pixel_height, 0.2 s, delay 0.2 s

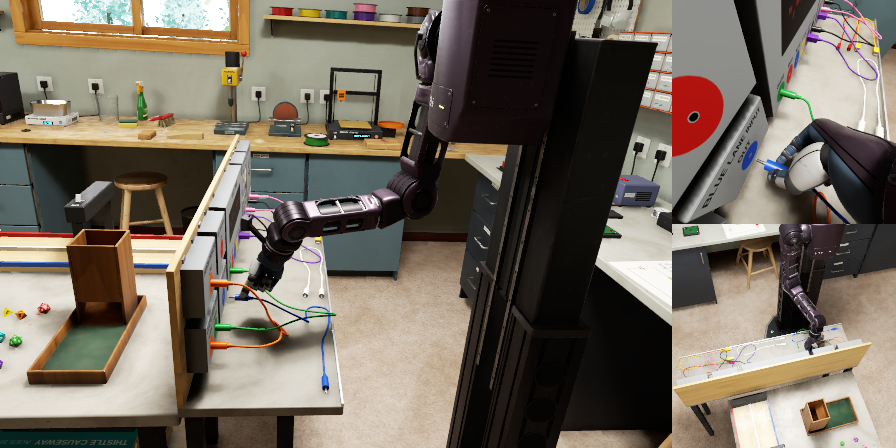R -161 532 893, -46 78 -43, -4 46 89, 3, tips 15 28 105, 13 48 106, 6 38 54, -8 35 48, -18 34 44. Base. Camera 611, 2 38 93, 100 -6 0

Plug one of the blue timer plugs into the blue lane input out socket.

R239293080500500500497t499508498i501492497m500500500r500500500l500500500
